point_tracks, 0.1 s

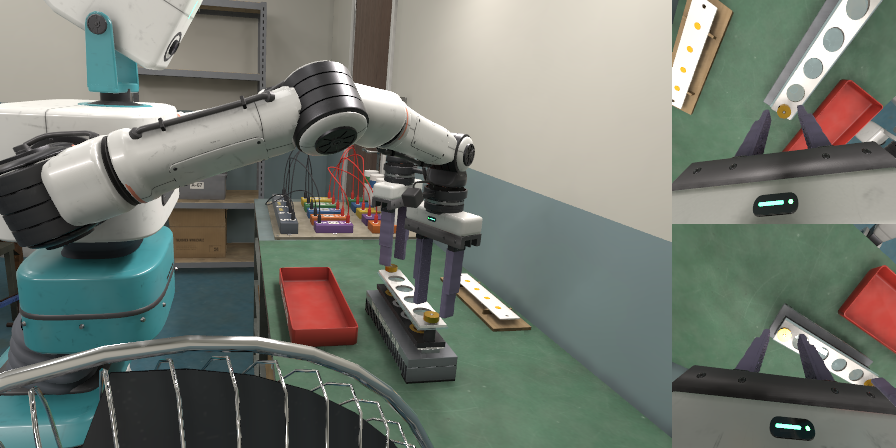R 167 135 859, -5 96 26, -56 -24 79, 52. L 124 71 1089, -5 96 26, -61 18 -78, 50. Base. Camera 483, 5 -96 -26
0: (439.5, 234.9, 0.828)
1: (447.8, 309.9, 0.830)
2: (417.8, 294.4, 0.887)
10: (396.4, 201.8, 1.058)
11: (383.2, 259.3, 1.062)
12: (399.9, 252.0, 1.117)
base: (0.000, 0.000, 0.000)

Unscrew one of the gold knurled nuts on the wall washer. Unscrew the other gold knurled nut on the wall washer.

0: (437.7, 244.6, 0.831)
1: (444.6, 318.5, 0.836)
2: (417.5, 303.8, 0.889)
10: (395.4, 209.9, 1.062)
11: (382.4, 267.1, 1.066)
12: (399.1, 259.4, 1.121)
